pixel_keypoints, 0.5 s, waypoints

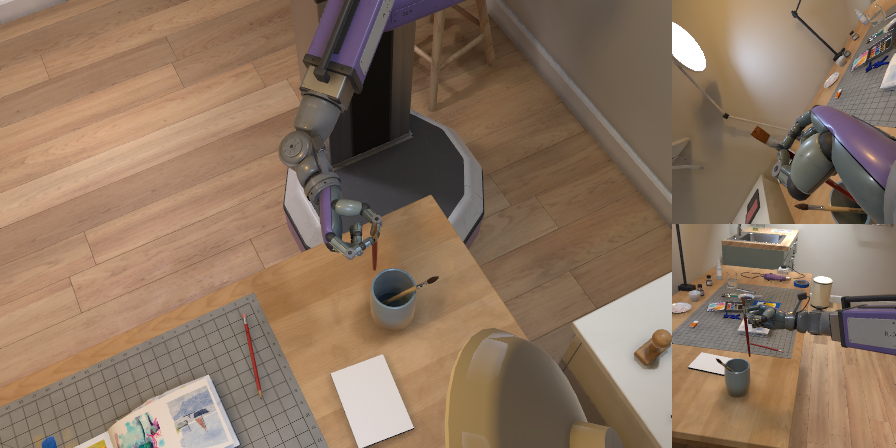R 71 28 1210, 90 33 -29, -42 83 -36, 0, tips 18 39 104, 20 56 103, 7 32 69, -8 29 65, -17 31 57. Camera 1337, -4 -51 -86

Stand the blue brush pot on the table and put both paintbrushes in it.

R484501513550527504545543505t502519486i503485488m500500500r500500499l500500501
